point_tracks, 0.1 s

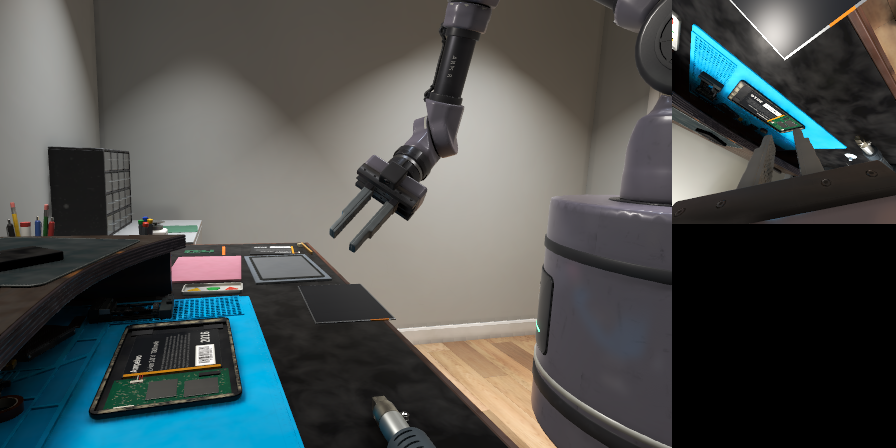R 16 18 668, -63 67 -39, 78 56 -28, 28. Camera 1017, 3 -99 -14
0: (389.8, 185.8, 0.715)
1: (333.6, 226.2, 0.675)
2: (357.6, 243.6, 0.661)

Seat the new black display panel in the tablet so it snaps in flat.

0: (392.0, 194.0, 0.741)
1: (335.4, 232.1, 0.708)
2: (356.9, 251.2, 0.699)
